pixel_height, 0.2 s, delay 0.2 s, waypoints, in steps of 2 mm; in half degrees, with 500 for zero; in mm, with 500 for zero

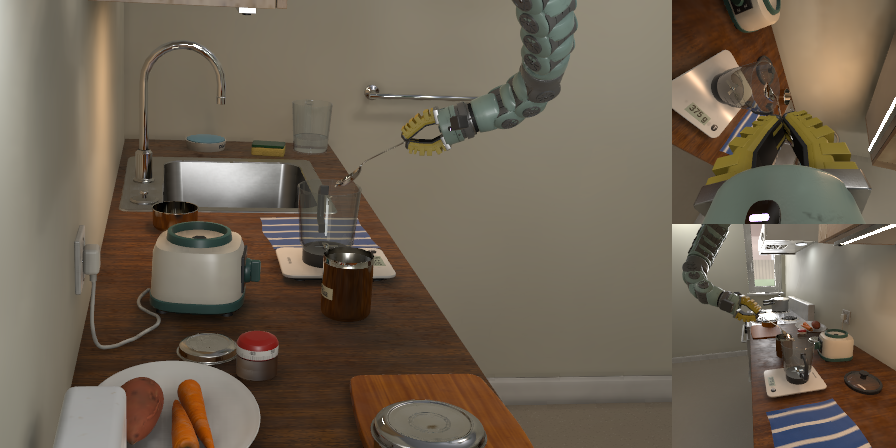R 160 378 1846, -91 40 11, -39 -92 6, 0. Camera 1563, 2 29 96, 100 -6 0

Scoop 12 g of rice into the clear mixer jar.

R381146583496500459500
